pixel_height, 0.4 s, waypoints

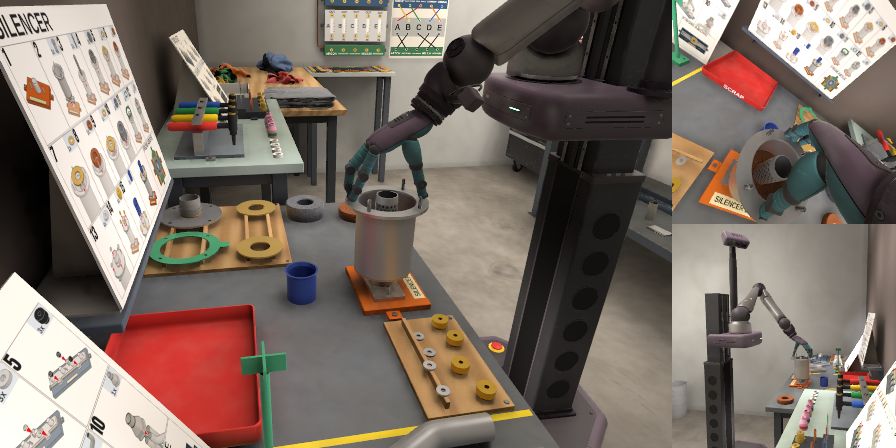R 92 283 728, 0 100 0, -99 0 -11, 96, tips 15 -12 123, 21 106 124, 4 106 125, -13 107 121, -28 105 102. Base. Camera 469, 1 42 91, 100 -2 0

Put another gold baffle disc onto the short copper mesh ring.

R388186198t500500500i500500500m500501500r500500500l500499501 B500500500
